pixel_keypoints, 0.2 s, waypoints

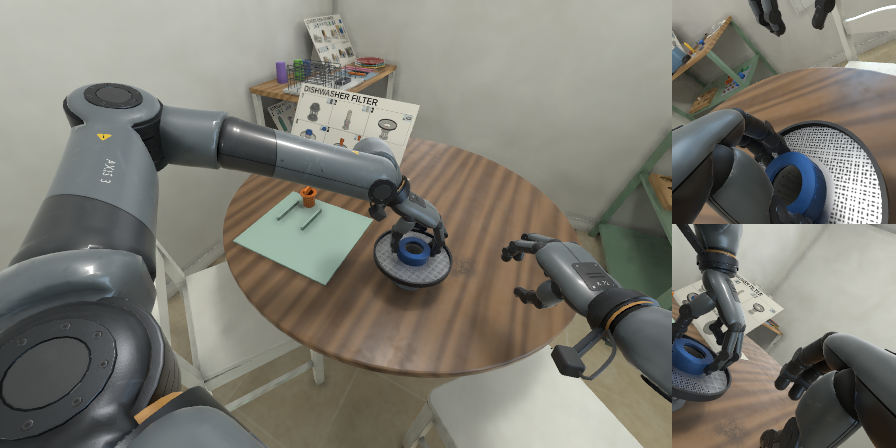R 300 82 460, -2 27 96, -4 -96 27, 41, tips 17 18 123, 26 76 124, 6 76 124, -13 40 67. L 167 51 599, 0 75 66, -100 -1 1, 59, tips 17 -9 124, 27 -85 125, 6 -84 124, -14 -42 57. Base. Head 32 41. Camera 528, 0 -76 -66

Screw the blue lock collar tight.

R741558505684603502675542505t500500500i500500500m500500500r500500500 L587472510561532521591544493t504464493i499519498m500519496r500500500 B500500500
